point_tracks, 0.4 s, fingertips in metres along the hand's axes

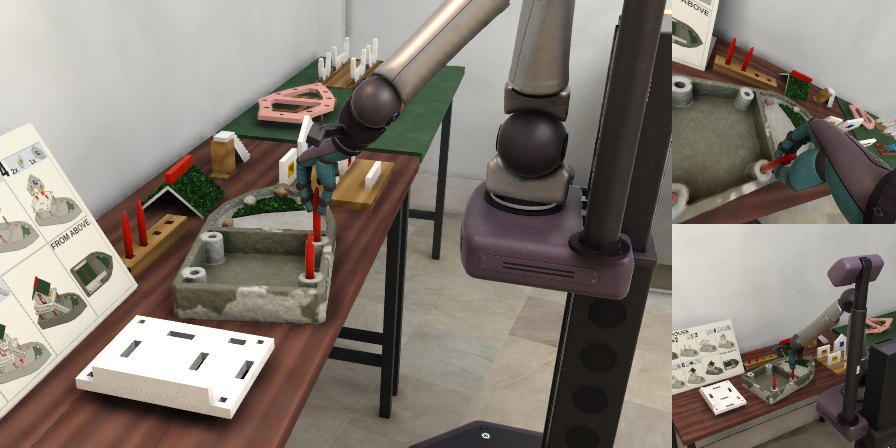R -34 -33 1246, -3 90 44, -70 -33 63, 5, tips 15 35 124, 23 55 125, 6 56 125, -10 43 56, -22 42 51. Camera 635, 1 -90 -43
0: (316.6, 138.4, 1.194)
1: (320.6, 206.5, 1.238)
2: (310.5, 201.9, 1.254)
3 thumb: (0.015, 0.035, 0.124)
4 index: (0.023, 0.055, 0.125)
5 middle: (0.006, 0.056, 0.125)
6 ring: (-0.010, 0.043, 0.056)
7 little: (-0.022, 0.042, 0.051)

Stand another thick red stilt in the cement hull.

0: (317.1, 146.1, 1.200)
1: (320.2, 213.1, 1.246)
2: (312.3, 209.4, 1.259)
3 thumb: (0.016, 0.045, 0.121)
4 index: (0.022, 0.048, 0.122)
5 middle: (0.006, 0.053, 0.123)
6 ring: (-0.011, 0.042, 0.056)
7 little: (-0.021, 0.041, 0.051)
